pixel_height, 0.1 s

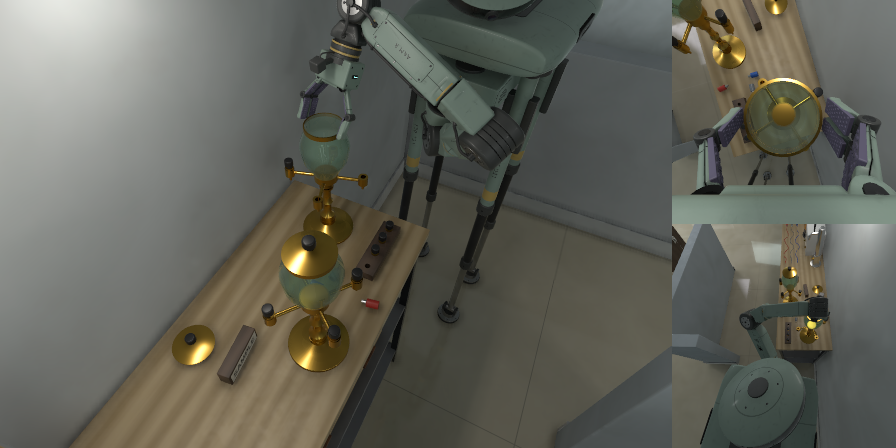R -36 577 781, -31 90 -32, -71 0 70, 98. Base. Camera 922, -1 76 65, 100 1 0

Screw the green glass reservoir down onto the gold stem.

R322124344501532500484 B500500500
